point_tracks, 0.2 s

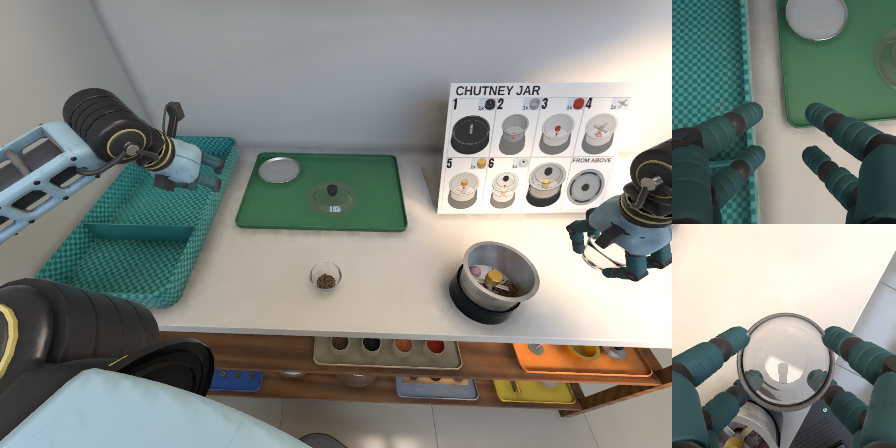R 441 48 487, 32 50 81, 43 68 -59, 50, tips 19 -32 131, 19 35 131, -19 26 130, -19 -25 130. L -257 -90 576, 8 12 99, 99 10 -9, 29, tips 19 22 131, 19 -23 131, -19 -22 131, -19 22 131. Base. Head 32 48. Camera 544, 0 -67 -74
0: (639.7, 214.0, 0.390)
1: (582.8, 236.8, 0.507)
2: (624.2, 268.3, 0.466)
3: (0.019, -0.032, 0.131)
4: (0.019, 0.035, 0.131)
5: (-0.019, 0.026, 0.130)
6: (-0.019, -0.025, 0.130)
10: (162.9, 155.3, 0.458)
11: (215.1, 177.8, 0.574)
12: (191.3, 175.8, 0.579)
13: (0.019, 0.022, 0.131)
14: (0.019, -0.023, 0.131)
15: (-0.019, -0.022, 0.131)
16: (-0.019, 0.022, 0.131)
base: (0.000, 0.000, 0.000)
head: (0.566, 0.838)

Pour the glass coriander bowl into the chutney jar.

0: (675.4, 262.5, 0.401)
1: (609.3, 262.4, 0.521)
2: (647.4, 280.3, 0.497)
3: (0.019, -0.015, 0.127)
4: (0.020, 0.011, 0.125)
5: (-0.018, 0.015, 0.128)
6: (-0.018, -0.019, 0.129)
10: (163.1, 155.3, 0.458)
11: (215.1, 177.8, 0.574)
12: (191.4, 175.7, 0.579)
15: (-0.019, -0.023, 0.131)
head: (0.563, 0.836)
